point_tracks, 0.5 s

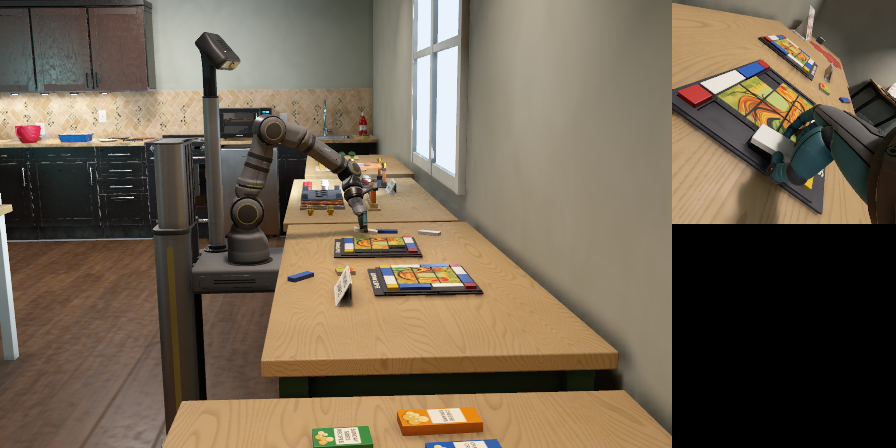R 96 27 2186, 22 96 18, -1 19 -98, 13, tips 14 22 91, 15 56 92, 5 38 53. Base. Camera 476, -1 -98 -19
0: (357.0, 195.0, 2.164)
1: (365.0, 230.3, 2.202)
2: (365.3, 232.3, 2.170)
3: (0.014, 0.022, 0.091)
4: (0.015, 0.056, 0.092)
5: (0.005, 0.038, 0.053)
base: (0.000, 0.000, 0.000)

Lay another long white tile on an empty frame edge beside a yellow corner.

0: (357.2, 196.6, 2.164)
1: (365.1, 232.2, 2.196)
2: (365.3, 233.5, 2.176)
3: (0.015, 0.025, 0.089)
4: (0.015, 0.051, 0.090)
